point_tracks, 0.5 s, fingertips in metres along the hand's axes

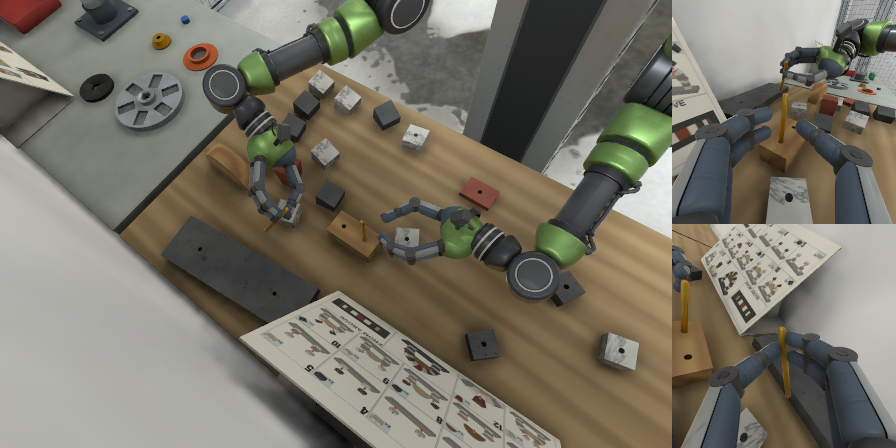R -97 -24 700, 17 96 -21, -85 3 -53, 4, tips 0 -11 146, 12 10 147, -12 10 147. L 92 9 694, -97 -4 25, 14 -91 39, 25, tips 0 22 146, 12 -21 147, -12 -21 147. Base. Camera 739, -13 -41 -91
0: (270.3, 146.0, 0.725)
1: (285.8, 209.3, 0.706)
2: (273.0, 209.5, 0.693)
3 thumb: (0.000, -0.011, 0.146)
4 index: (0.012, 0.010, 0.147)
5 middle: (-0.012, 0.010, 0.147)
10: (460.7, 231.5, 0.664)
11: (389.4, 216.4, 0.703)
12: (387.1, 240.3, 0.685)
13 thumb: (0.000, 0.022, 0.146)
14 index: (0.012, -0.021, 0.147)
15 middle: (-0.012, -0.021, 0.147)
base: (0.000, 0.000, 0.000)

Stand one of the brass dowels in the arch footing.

0: (243.0, 152.8, 0.709)
1: (275.0, 212.7, 0.733)
2: (270.8, 215.0, 0.714)
3 thumb: (0.000, -0.007, 0.145)
4 index: (0.012, 0.006, 0.146)
5 middle: (-0.012, 0.006, 0.146)
10: (460.7, 231.4, 0.664)
11: (389.5, 216.3, 0.703)
12: (387.1, 240.4, 0.685)
